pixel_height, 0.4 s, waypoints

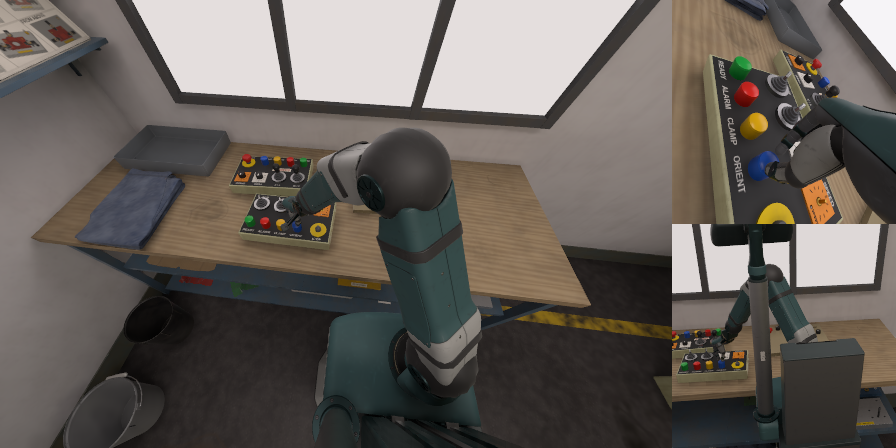R -144 647 462, 0 100 0, -58 0 81, 5, tips 15 32 125, 16 61 126, 6 43 74. Base. Camera 747, 0 82 57, 100 0 0

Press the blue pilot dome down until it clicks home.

R295221093500500500495t499508500i501490500m500500500 B500500500
